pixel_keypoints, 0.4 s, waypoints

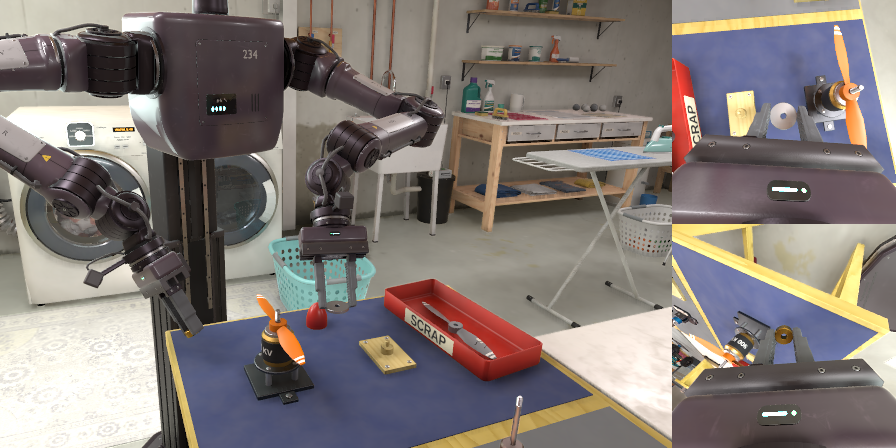R -237 167 878, 49 86 11, -56 22 80, 25. L 2 125 881, 8 96 -27, -98 3 -18, 38. Camera 1366, 3 -95 -31

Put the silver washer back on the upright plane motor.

R316557500357650511352652489 L463479446452590445484588444
